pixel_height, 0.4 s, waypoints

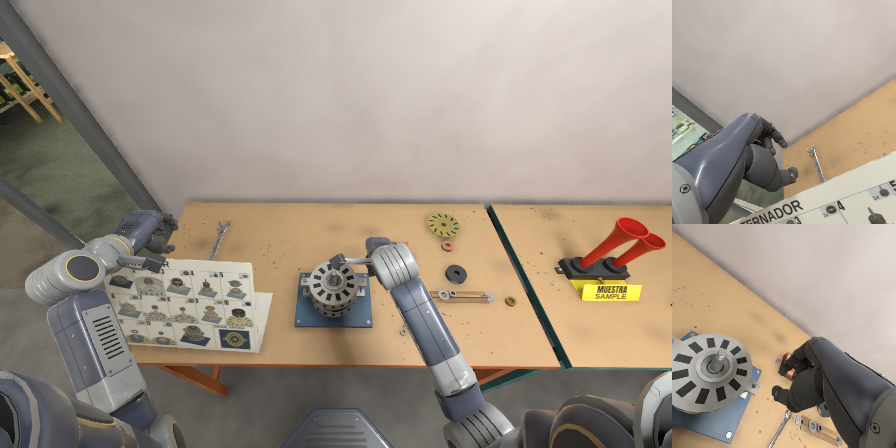R 93 614 368, 0 100 3, 5 -3 100, 8, tips 15 30 124, 16 63 125, 6 43 74, -10 40 66, -21 39 59. L -387 505 383, 0 92 40, 0 40 -92, 21, tips 15 -22 125, 15 -71 125, 6 -44 74, -10 -40 66, -21 -39 60. Base. Head 0 50. Camera 811, 0 77 64, 100 0 0

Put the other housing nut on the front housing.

R420274152500492500501t500500500i500500500m500500500r500500499l500500500 L171236307500500500499t500501500i500500500m500500500r500500500l500500500 B500500500
